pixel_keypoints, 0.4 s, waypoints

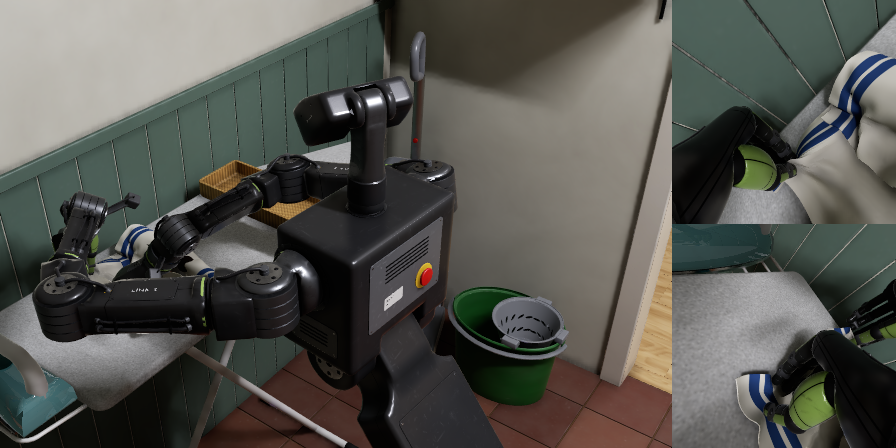R -402 184 1634, -1 84 54, -99 -9 12, 19, tips 16 18 125, 21 54 126, 4 52 126, -13 49 122, -28 51 110. L -522 88 1716, 1 83 55, 64 42 -65, 0, tips 14 -38 125, 21 -52 126, 4 -50 126, -13 -47 122, -27 -49 109. Base. Camera 1947, 0 -83 -55

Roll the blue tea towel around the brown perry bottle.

R294564502307637502297635501t500515498i500492498m500495499r500499500l500499500 L243490500257565499250557501t502482494i499509496m501506497r500500500l500500500 B500500500
